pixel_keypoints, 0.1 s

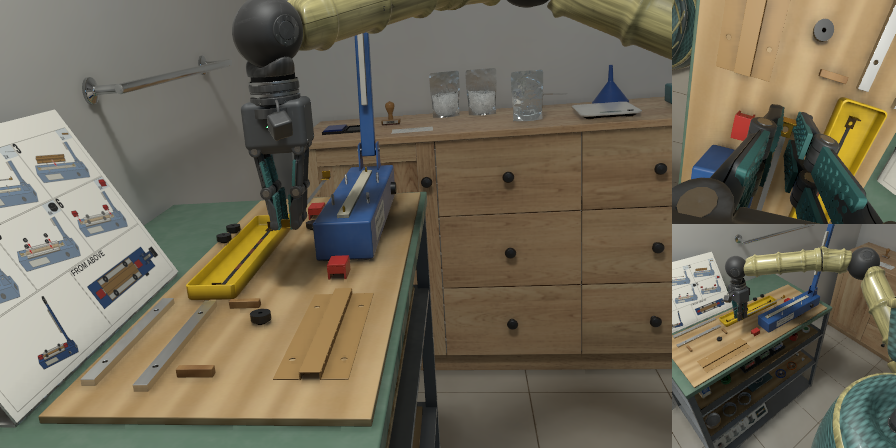R -63 -16 936, 9 96 28, -98 4 19, 13. Base. Camera 353, -10 -96 -28

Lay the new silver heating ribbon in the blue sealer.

R463329545483457544463458543 B500500500
